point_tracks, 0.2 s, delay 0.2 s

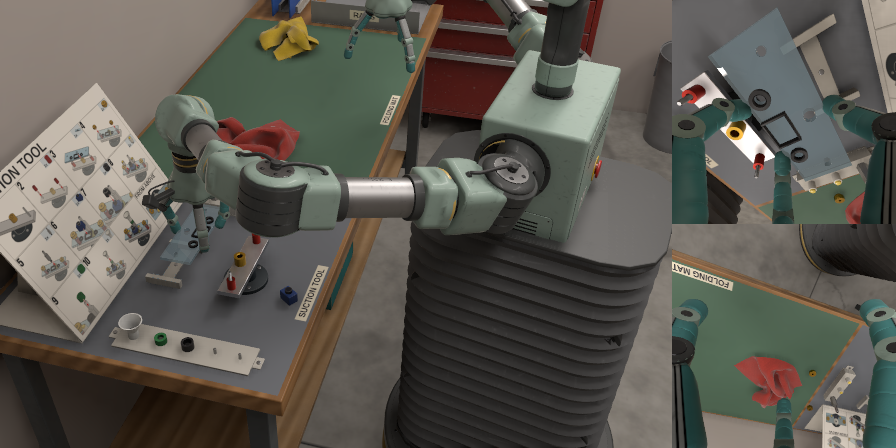R 108 -366 1616, 0 78 62, -45 56 -70, 142, tips 0 -82 147, 71 41 147, -71 41 147. L -248 14 1399, 0 78 63, -97 -16 20, 70, tips 0 48 146, 35 -21 146, -34 -22 146. Base. Camera 1784, 0 -78 -63
0: (388.1, -4.3, 1.542)
1: (400.6, 35.6, 1.673)
2: (370.1, 66.4, 1.560)
3: (0.000, -0.082, 0.147)
4: (0.071, 0.041, 0.147)
5: (-0.071, 0.041, 0.147)
10: (192.1, 176.9, 1.324)
11: (176.9, 226.3, 1.408)
12: (222.5, 234.5, 1.390)
13: (0.000, 0.048, 0.146)
14: (0.035, -0.021, 0.146)
15: (-0.034, -0.022, 0.146)
base: (0.000, 0.000, 0.000)

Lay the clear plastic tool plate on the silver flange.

0: (388.0, -4.2, 1.541)
1: (400.5, 35.7, 1.673)
2: (370.0, 66.5, 1.560)
10: (240.9, 184.1, 1.302)
11: (226.5, 234.5, 1.385)
12: (265.6, 241.7, 1.369)
13: (0.000, 0.036, 0.145)
14: (0.030, -0.013, 0.145)
15: (-0.030, -0.012, 0.145)
